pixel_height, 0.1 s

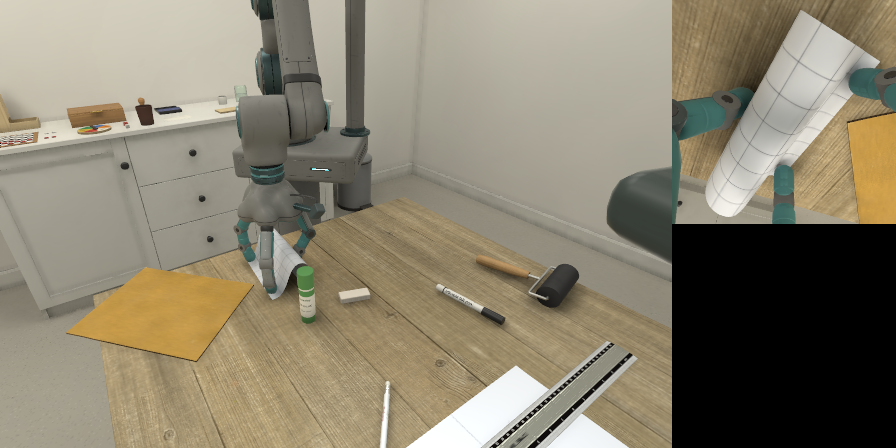R -127 431 644, -1 100 0, -87 -1 -49, 98, tips 0 -37 179, 60 35 179, -60 35 179. Camera 449, -1 47 88, 100 2 0

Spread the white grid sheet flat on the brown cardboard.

R276261023500500499504t500495502i501501500m500501500
